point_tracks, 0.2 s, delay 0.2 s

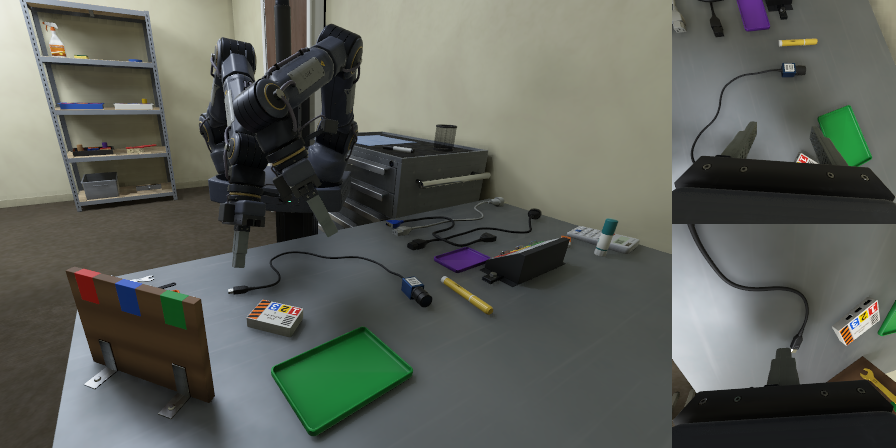R -196 76 671, -9 100 -4, 61 2 -79, 0. L -18 -3 602, 46 84 29, 17 24 -96, 76. Camera 372, 3 -93 -37
0: (243.5, 201.6, 0.676)
1: (235.9, 260.1, 0.679)
2: (239.6, 261.2, 0.663)
10: (291.9, 162.4, 0.568)
11: (329.0, 228.1, 0.556)
12: (321.6, 215.7, 0.648)

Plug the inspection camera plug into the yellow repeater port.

0: (244.1, 202.8, 0.670)
1: (234.0, 260.5, 0.688)
2: (242.0, 263.7, 0.649)
10: (298.2, 157.2, 0.571)
11: (335.1, 222.4, 0.560)
12: (326.9, 210.9, 0.652)
